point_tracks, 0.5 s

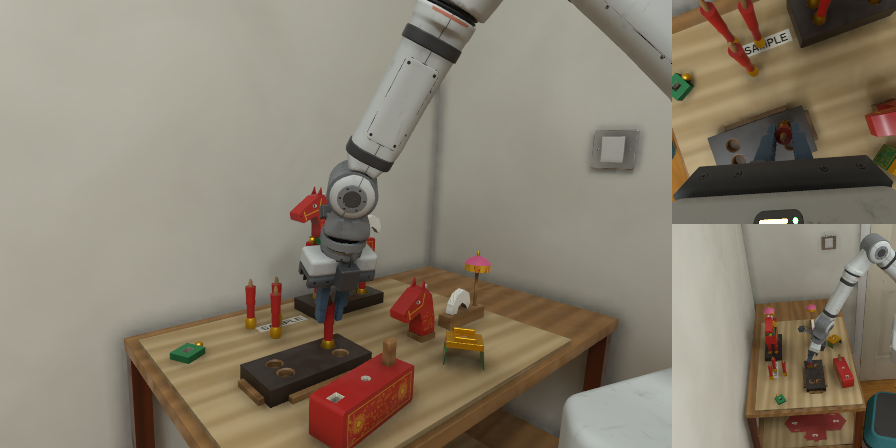R -12 147 700, -16 88 45, 91 -5 41, 20. Camera 1177, 2 -98 -17
0: (339.8, 250.1, 0.646)
1: (316.7, 313.4, 0.692)
2: (339.0, 310.2, 0.708)

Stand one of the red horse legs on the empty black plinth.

0: (340.1, 251.1, 0.647)
1: (313.3, 314.8, 0.690)
2: (342.7, 310.5, 0.712)
